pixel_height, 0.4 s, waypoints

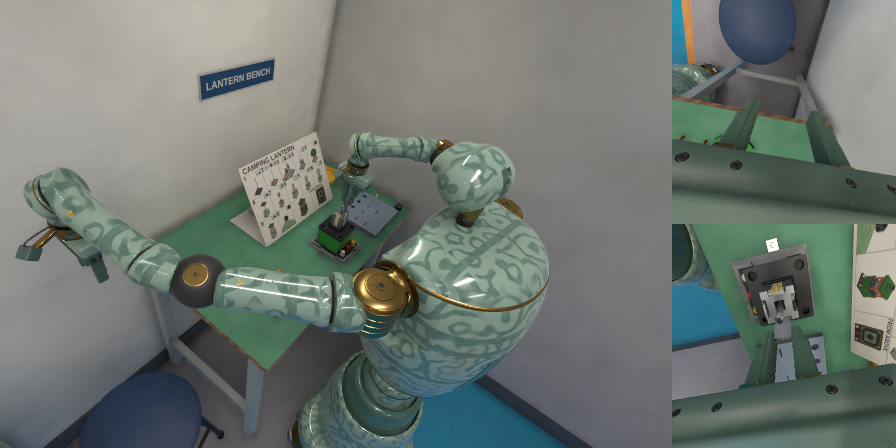R 187 713 900, 0 100 1, -83 0 56, 18. L -398 668 467, 0 100 0, -82 0 58, 54. Base. Camera 923, 14 67 73, 98 -20 0

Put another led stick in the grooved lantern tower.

R346202191500500500496 L092267255 B500500500
